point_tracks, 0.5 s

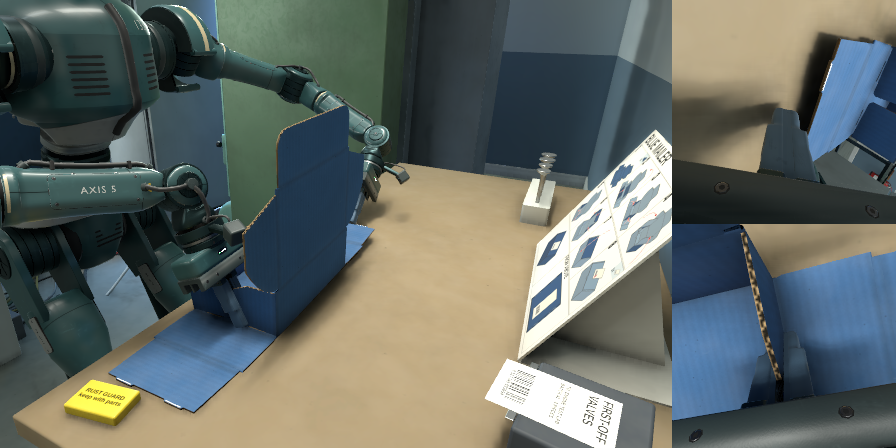R -141 138 678, 36 90 24, -44 39 -81, 3. L 37 -13 1042, -32 90 -31, -30 -41 -86, 0. Base. Camera 1210, 2 -92 -39
0: (205.9, 243.9, 0.650)
1: (245.0, 311.6, 0.688)
2: (235.8, 320.0, 0.669)
10: (366.4, 172.0, 1.079)
11: (349.8, 215.4, 1.034)
12: (352.2, 219.0, 1.051)
base: (0.000, 0.000, 0.000)

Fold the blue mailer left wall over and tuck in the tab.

0: (201.6, 256.9, 0.645)
1: (244.5, 320.9, 0.688)
2: (236.4, 329.4, 0.672)
10: (361.5, 176.0, 1.051)
11: (344.0, 220.8, 1.006)
12: (346.6, 224.4, 1.023)
